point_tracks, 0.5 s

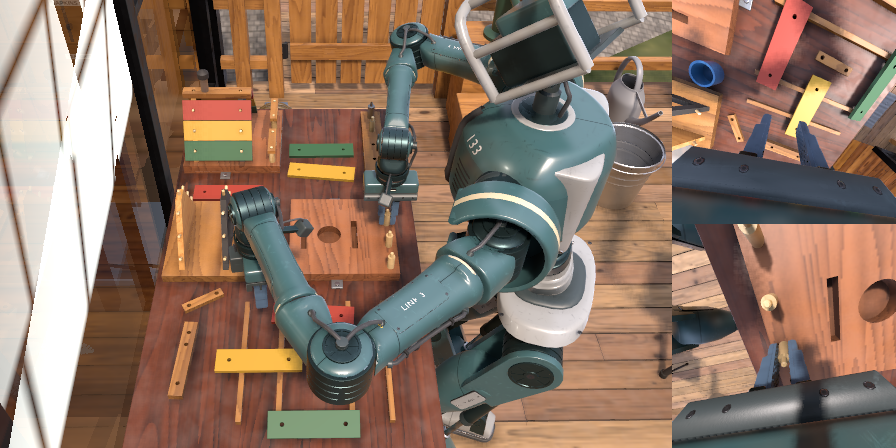R 111 -13 1474, -2 69 72, -100 1 -3, 14. L -134 120 1197, -2 69 72, 17 71 -68, 36. Base. Camera 1098, 2 -69 -72
0: (390.2, 176.1, 1.387)
1: (393.6, 216.8, 1.474)
2: (378.3, 216.9, 1.473)
10: (255.2, 245.5, 1.111)
11: (260.9, 303.1, 1.178)
12: (258.0, 278.5, 1.216)
base: (0.000, 0.000, 0.000)

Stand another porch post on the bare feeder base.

0: (390.2, 176.1, 1.387)
1: (396.9, 216.7, 1.475)
2: (374.8, 216.8, 1.473)
